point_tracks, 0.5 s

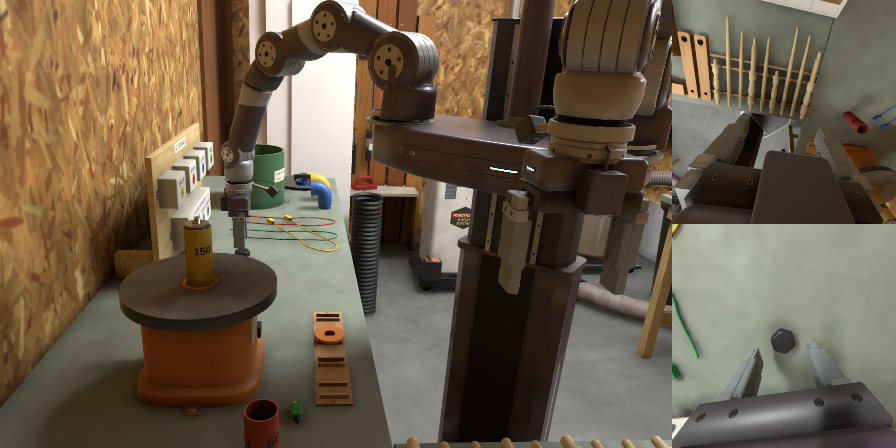R -247 37 1336, -3 95 32, 9 32 -94, 62. L 222 53 506, -3 95 32, -100 -2 -6, 94. Base. Camera 541, 3 -95 -32
0: (238.4, 192.6, 1.298)
1: (241.0, 232.0, 1.374)
2: (238.4, 243.0, 1.297)
10: (583.8, 155.6, 0.468)
11: (503.9, 275.9, 0.502)
12: (616.8, 277.1, 0.509)
base: (0.000, 0.000, 0.000)

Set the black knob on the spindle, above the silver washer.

0: (240.2, 208.6, 1.311)
1: (242.7, 246.8, 1.388)
2: (240.2, 258.5, 1.310)
10: (583.8, 155.6, 0.468)
11: (503.8, 275.8, 0.503)
12: (616.6, 277.1, 0.509)
